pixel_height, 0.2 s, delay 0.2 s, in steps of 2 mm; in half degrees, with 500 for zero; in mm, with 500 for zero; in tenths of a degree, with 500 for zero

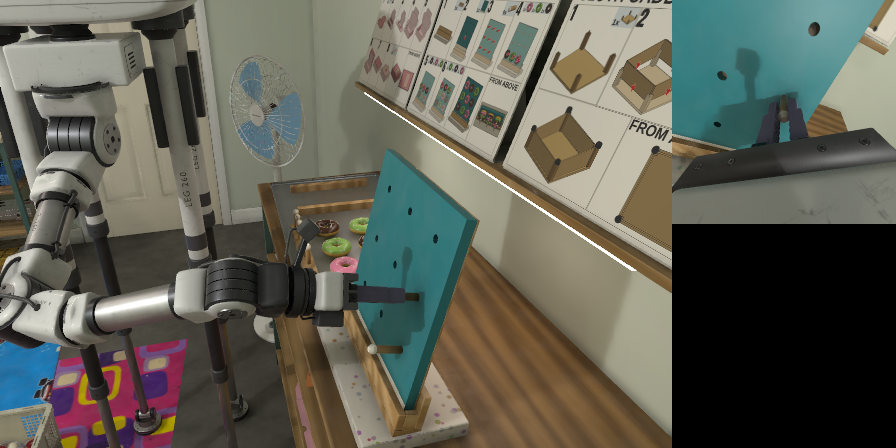R 72 401 586, 94 23 24, 33 -55 -77, 13. Base. Camera 1430, -1 44 90, 100 2 0

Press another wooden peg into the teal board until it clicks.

R397295514500500500487 B500500500
